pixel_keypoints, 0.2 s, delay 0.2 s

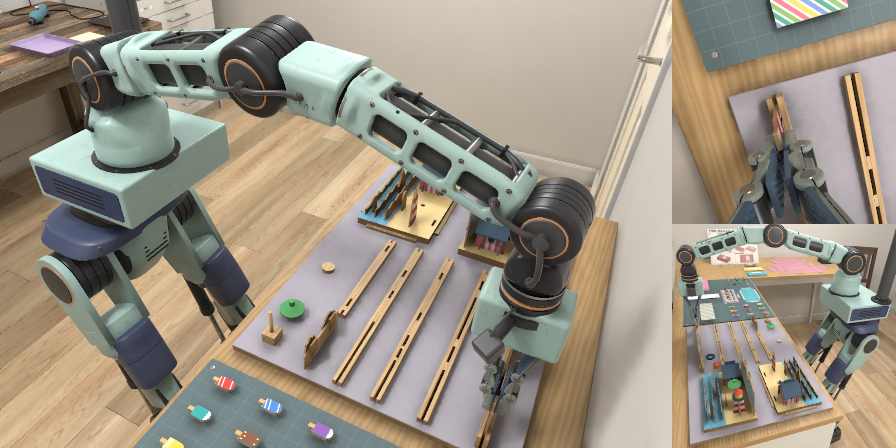R 206 220 677, -1 80 60, -88 -29 37, 2. Base. Camera 662, 1 -80 -60

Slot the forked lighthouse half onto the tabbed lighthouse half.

R681652490667752492653744490
